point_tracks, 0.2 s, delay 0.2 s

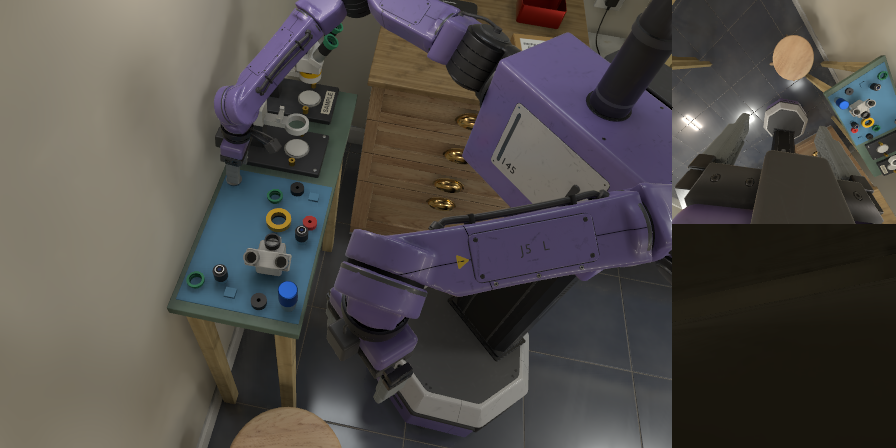R -235 -132 1226, -16 53 83, 19 -81 55, 51. L 31 159 627, -6 55 83, -53 -72 44, 94. Camera 1012, 6 -55 -83
0: (236.2, 133.5, 1.126)
1: (231.8, 179.1, 1.206)
2: (240.8, 156.6, 1.246)
10: (372.6, 313.0, 0.528)
11: (335.6, 315.8, 0.652)
12: (387.5, 394.0, 0.602)

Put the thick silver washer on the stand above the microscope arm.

0: (236.5, 134.7, 1.130)
1: (231.9, 180.1, 1.210)
2: (240.8, 157.7, 1.250)
10: (372.8, 313.0, 0.527)
11: (335.8, 315.8, 0.652)
12: (387.7, 393.9, 0.602)
